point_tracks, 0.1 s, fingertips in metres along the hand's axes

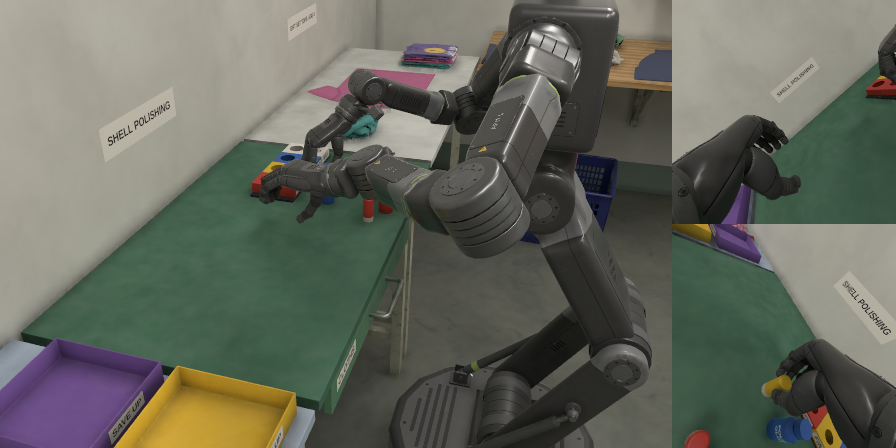R -30 -121 1520, -4 88 48, -93 14 -33, 18, tips 15 29 124, 22 62 125, 3 63 126, -12 55 122, -27 58 109. L -89 -35 1211, -40 63 66, 75 65 -16, 51, tips 15 -14 124, 21 -80 126, 4 -79 126, -12 -80 121, -28 -82 109. Base. Camera 1553, -1 -87 -50
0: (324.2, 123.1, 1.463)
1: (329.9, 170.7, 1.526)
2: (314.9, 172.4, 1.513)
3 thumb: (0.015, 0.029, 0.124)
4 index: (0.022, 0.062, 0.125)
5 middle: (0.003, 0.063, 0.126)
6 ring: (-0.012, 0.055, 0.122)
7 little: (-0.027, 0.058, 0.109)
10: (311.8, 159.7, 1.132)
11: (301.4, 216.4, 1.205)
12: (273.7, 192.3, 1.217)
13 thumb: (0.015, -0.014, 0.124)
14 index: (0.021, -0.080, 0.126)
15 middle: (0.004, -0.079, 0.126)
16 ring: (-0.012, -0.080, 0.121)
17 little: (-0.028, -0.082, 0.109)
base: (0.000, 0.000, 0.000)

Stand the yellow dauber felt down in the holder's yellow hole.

0: (315.0, 117.2, 1.468)
1: (318.2, 165.2, 1.529)
2: (309.0, 166.0, 1.522)
3 thumb: (0.016, 0.038, 0.122)
4 index: (0.021, 0.056, 0.124)
5 middle: (0.004, 0.060, 0.125)
10: (311.9, 159.7, 1.132)
11: (301.4, 216.4, 1.205)
12: (273.8, 192.2, 1.217)
13 thumb: (0.015, -0.013, 0.124)
15 middle: (0.004, -0.080, 0.126)
16 ring: (-0.012, -0.081, 0.121)
17 little: (-0.027, -0.082, 0.109)
